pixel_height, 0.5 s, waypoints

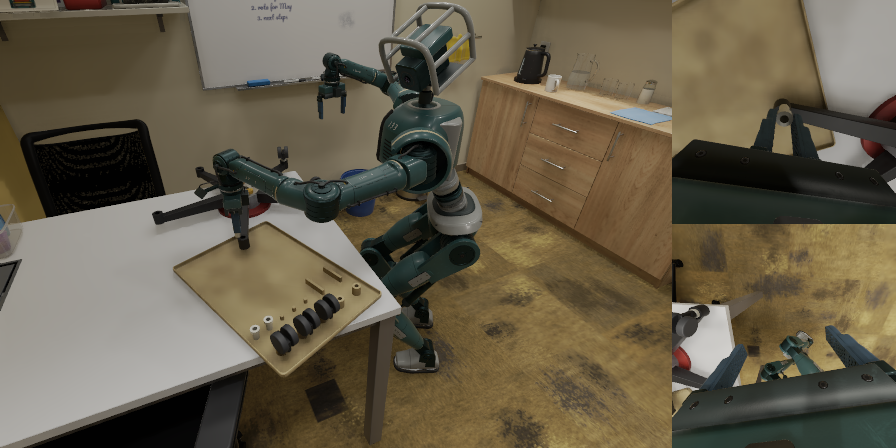R -21 502 1601, -1 100 0, 77 1 63, 110. L -303 628 925, -3 100 0, -21 0 98, 22. Base. Camera 733, 0 56 83, 100 1 0

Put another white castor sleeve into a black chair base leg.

R331112232 L242228094497500514494 B500500500
